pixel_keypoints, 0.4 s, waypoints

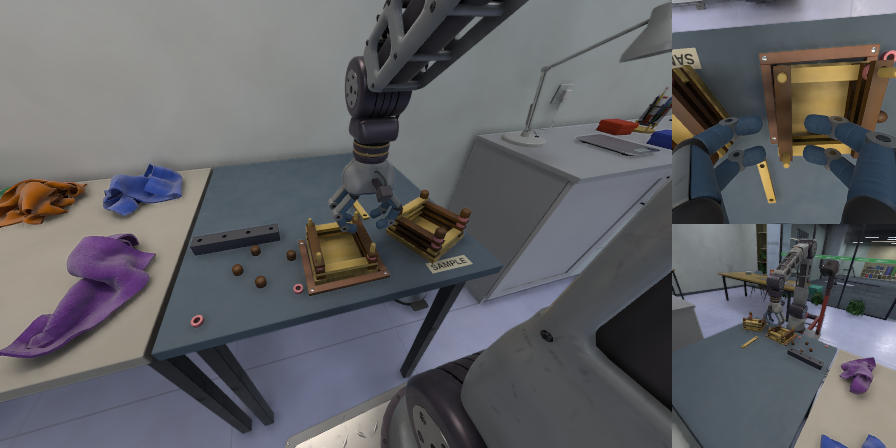R 58 1 478, 0 78 63, -98 14 -17, 40, tips 18 -28 131, 18 28 130, -18 28 130, -18 -28 131. Base. Head -20 39. Camera 375, 0 -78 -63

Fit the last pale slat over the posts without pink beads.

R527391635536461617511467613i500500500m500500500r500500500 B500500500
